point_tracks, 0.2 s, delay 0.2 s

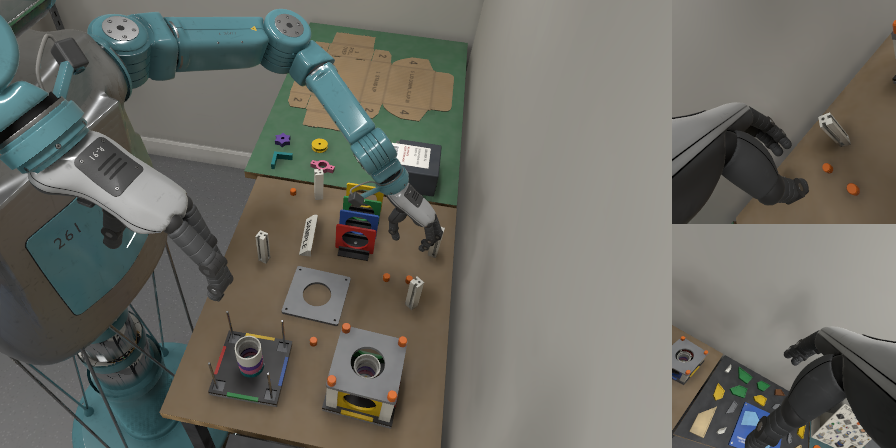R -159 32 498, -3 65 76, 92 31 -23, 96, tips 15 -12 123, 21 106 124, 4 106 125. L 155 33 1120, -4 65 76, -92 -31 22, 43, tips 15 -17 124, 21 -76 125, 4 -76 125. Base. Camera 997, 3 -65 -76
0: (130.3, 162.5, 0.407)
1: (112.2, 237.4, 0.511)
2: (218.5, 278.1, 0.485)
3: (0.015, -0.012, 0.123)
4: (0.021, 0.106, 0.124)
5: (0.004, 0.106, 0.125)
10: (417.9, 199.8, 1.029)
11: (394.6, 234.0, 1.127)
12: (423.6, 243.7, 1.114)
13: (0.015, -0.017, 0.124)
14: (0.021, -0.076, 0.125)
15: (0.004, -0.076, 0.125)
base: (0.000, 0.000, 0.000)

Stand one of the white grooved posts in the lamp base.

0: (130.5, 162.6, 0.407)
1: (112.3, 237.5, 0.511)
2: (218.7, 278.2, 0.485)
10: (449.2, 184.9, 1.076)
11: (424.6, 218.9, 1.175)
12: (452.7, 228.2, 1.160)
15: (0.004, -0.077, 0.125)
